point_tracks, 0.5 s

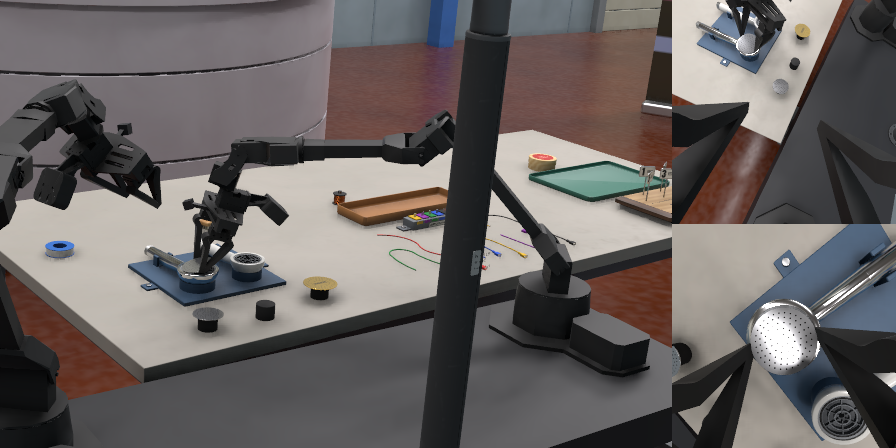R -229 62 1923, -35 91 24, -27 -34 90, 59. L -284 -38 1609, 35 62 70, 77 24 -60, 66. Camera 760, 7 -94 -33
0: (224.4, 195.5, 1.895)
1: (205.6, 267.9, 1.888)
2: (198.3, 251.1, 1.959)
10: (95.1, 140.3, 1.525)
11: (157.3, 203.2, 1.583)
12: (117.9, 189.9, 1.635)

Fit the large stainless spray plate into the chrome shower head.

0: (222.8, 196.3, 1.895)
1: (204.2, 268.5, 1.889)
2: (197.2, 252.1, 1.958)
10: (95.4, 140.2, 1.525)
11: (157.6, 203.2, 1.583)
12: (118.1, 189.8, 1.635)
